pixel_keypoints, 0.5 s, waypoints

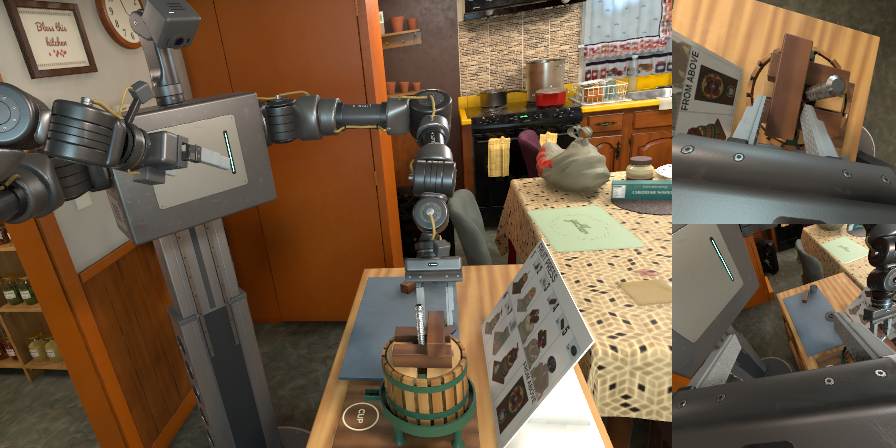R -240 -99 776, 44 9 89, 90 -4 -44, 110. L 199 189 903, 1 99 -15, -97 5 24, 42. Base. Camera 1546, -14 -93 -35

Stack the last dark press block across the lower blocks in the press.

R301388500 L592530530577618534615615546 B500500500
